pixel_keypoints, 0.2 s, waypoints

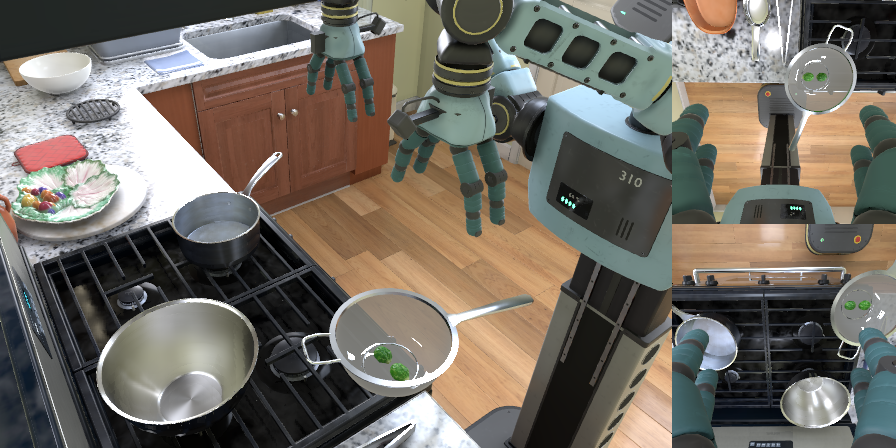R 6 -224 979, 0 80 61, 56 50 -66, 112, tips 19 -66 131, 19 66 131, -19 66 131, -19 -66 131. L 130 -38 660, 0 80 61, -57 -50 66, 112, tips 19 66 131, 19 -66 131, -19 -66 131, -19 66 131. Camera 874, 0 -80 -61

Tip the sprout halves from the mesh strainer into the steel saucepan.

R503181480482269482524306481 L624271469573384474652458471
